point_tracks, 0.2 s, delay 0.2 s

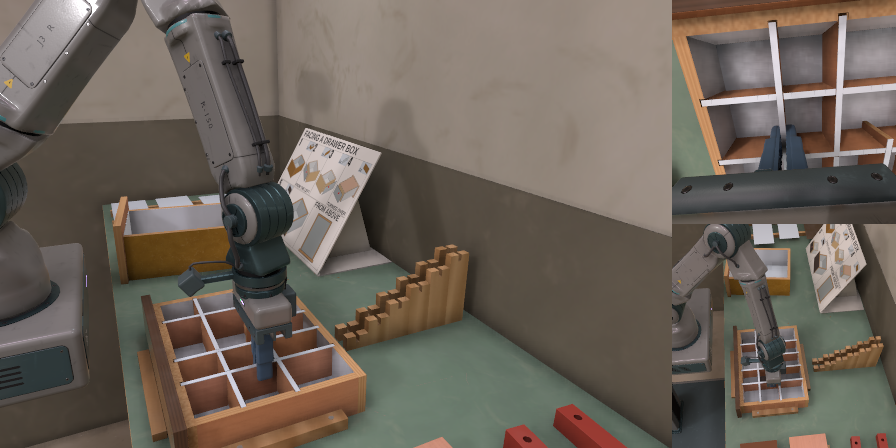R -101 198 675, -2 95 32, -44 -30 85, 5. Base. Camera 1297, 1 -95 -32
0: (259.2, 287.9, 0.636)
1: (264.8, 371.6, 0.664)
2: (259.1, 361.7, 0.685)
base: (0.000, 0.000, 0.000)

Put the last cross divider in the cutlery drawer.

0: (259.5, 288.1, 0.637)
1: (271.9, 383.6, 0.641)
2: (253.6, 351.6, 0.709)
